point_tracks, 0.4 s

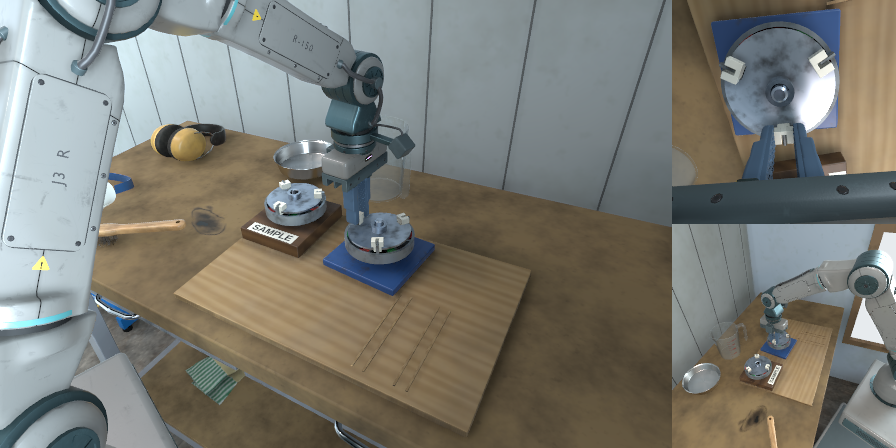R 36 -19 758, 6 82 57, -61 49 -63, 17. Camera 1371, -6 -82 -57
0: (354.0, 144.8, 0.689)
1: (363.1, 206.0, 0.770)
2: (350.1, 216.6, 0.746)

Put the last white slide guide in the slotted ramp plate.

0: (354.4, 150.9, 0.695)
1: (360.4, 213.3, 0.770)
2: (353.3, 219.2, 0.757)
